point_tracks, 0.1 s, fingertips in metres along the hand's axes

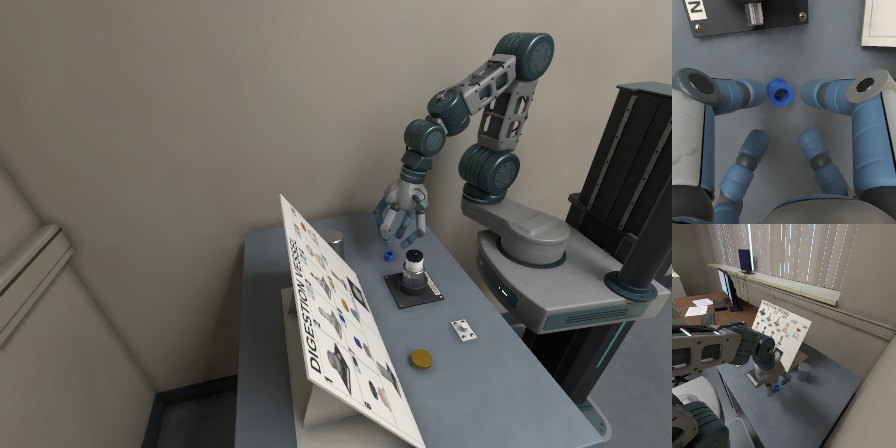R 151 33 850, -19 88 45, -77 -41 48, 46, tips 0 -33 157, 32 0 158, 0 33 158, -33 0 157. Base. Camera 572, -7 -84 -54
0: (405.7, 193.7, 0.796)
1: (403.8, 241.3, 0.834)
2: (381.9, 230.4, 0.866)
3 thumb: (0.000, -0.033, 0.157)
4 index: (0.032, 0.000, 0.158)
5 middle: (0.000, 0.033, 0.158)
6 ring: (-0.033, 0.000, 0.157)
base: (0.000, 0.000, 0.000)

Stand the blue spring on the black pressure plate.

0: (397.9, 201.0, 0.797)
1: (401.5, 247.0, 0.840)
2: (379.6, 237.2, 0.874)
4 index: (0.033, 0.000, 0.157)
5 middle: (0.000, 0.032, 0.158)
